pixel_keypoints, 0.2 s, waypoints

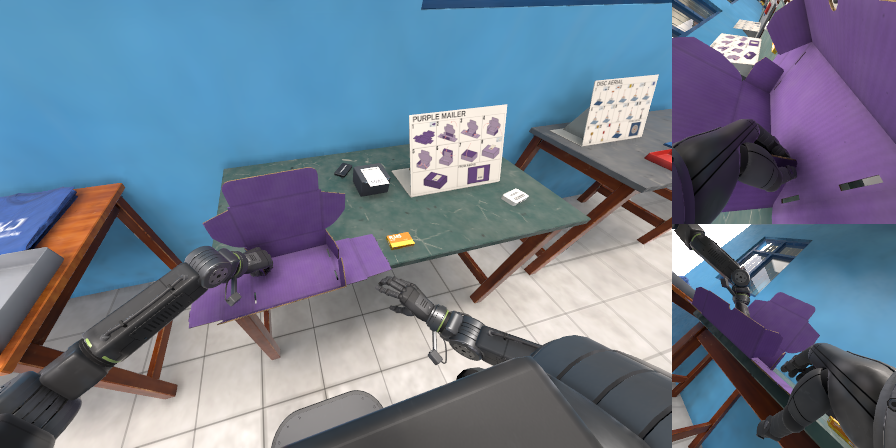R 139 201 612, -59 11 80, -50 -83 -25, 66, tips 12 0 105, 17 78 107, 3 79 105, -11 79 102, -23 79 90. L -213 141 657, -16 50 85, -78 47 -42, 0, tips 13 -33 104, 16 -44 104, 3 -42 105, -11 -42 101, -23 -43 91. Base. Camera 1373, 0 -68 -74

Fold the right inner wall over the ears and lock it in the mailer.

R598641536559635527551598505t500500500i500504498m499501500l500501500 L422551516424577513430571513t501481491i500510496m501505497r500501500l500501500 B500500500
